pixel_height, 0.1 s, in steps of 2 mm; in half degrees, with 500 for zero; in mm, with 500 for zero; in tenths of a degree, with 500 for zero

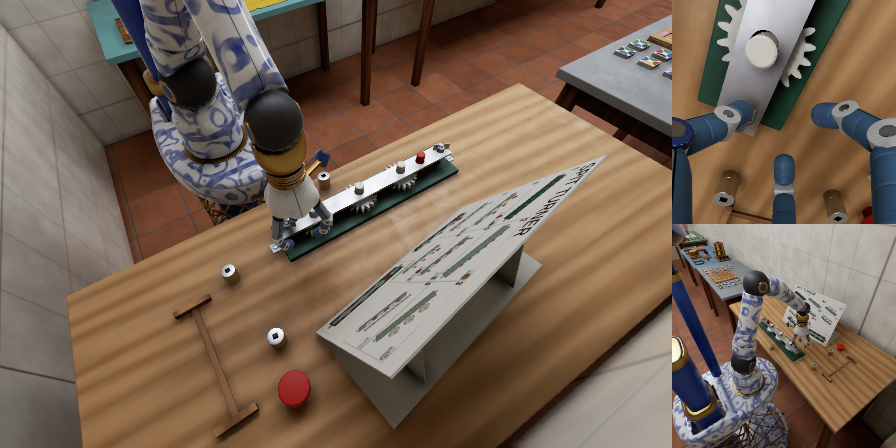R -93 506 338, -1 100 0, 43 0 -90, 50, tips 0 -35 147, 27 16 147, -28 16 147. Base. Camera 1423, -4 82 57, 100 5 0

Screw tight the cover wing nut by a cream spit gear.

R298236458500500500497t500506499i501500500m499501500 B500500500
